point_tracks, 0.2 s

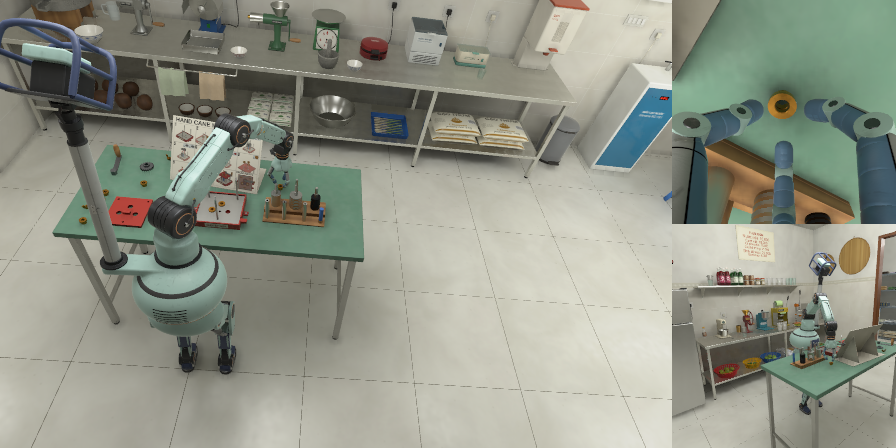R -262 -205 2053, -12 68 73, 99 1 16, 41, tips 0 -29 147, 25 14 147, -25 14 147. Base. Camera 1437, 11 -68 -73
0: (281.0, 160.4, 1.966)
1: (273.8, 179.9, 2.048)
2: (286.7, 180.2, 2.058)
3: (0.000, -0.029, 0.147)
4: (0.025, 0.014, 0.147)
5: (-0.025, 0.014, 0.147)
base: (0.000, 0.000, 0.000)

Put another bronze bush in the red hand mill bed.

0: (280.7, 161.4, 1.969)
1: (273.6, 180.8, 2.051)
2: (286.5, 181.0, 2.061)
